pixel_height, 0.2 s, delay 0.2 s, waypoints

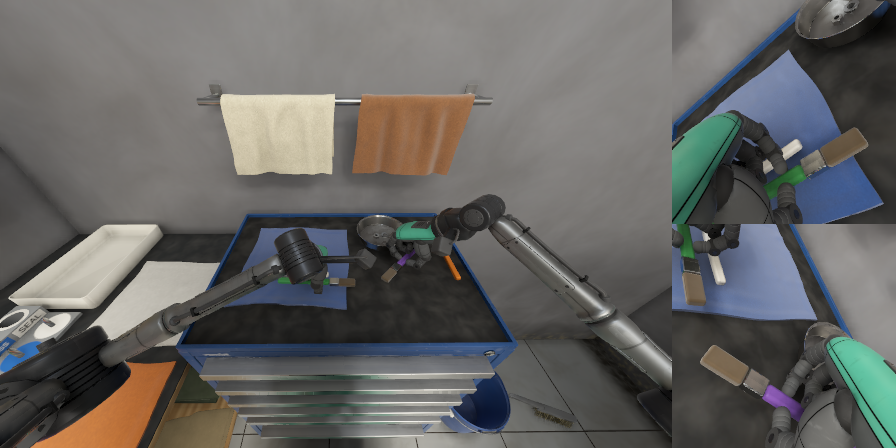R 167 415 382, 0 100 1, -71 -1 70, 3, tips 18 33 106, 18 58 108, 6 44 65, -10 42 57, -22 42 52. L -38 429 332, 0 100 0, -1 0 -100, 3, tips 18 -33 107, 19 -58 108, 6 -44 64, -10 -41 58, -22 -41 52. Base. Head 0 36. Camera 579, 0 61 79, 100 0 0

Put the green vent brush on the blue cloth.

R402261164500500500497t501502499i501495497m500500501r500500500l501500500 L301267145501501500497t500498499i500504497m500500500r501500501l501500500 B500500500 E499500
